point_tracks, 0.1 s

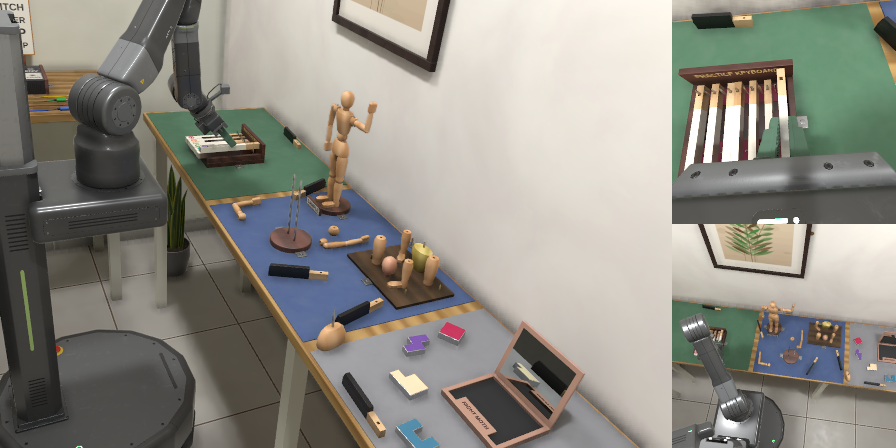R -315 -246 1860, 46 58 67, 47 48 -74, 11. Base. Camera 799, 13 -87 -48
0: (205.3, 112.4, 1.779)
1: (227.7, 138.5, 1.871)
2: (231.3, 142.4, 1.849)
base: (0.000, 0.000, 0.000)

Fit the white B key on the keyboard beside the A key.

0: (205.1, 114.4, 1.781)
1: (228.2, 141.0, 1.870)
2: (230.5, 143.6, 1.855)
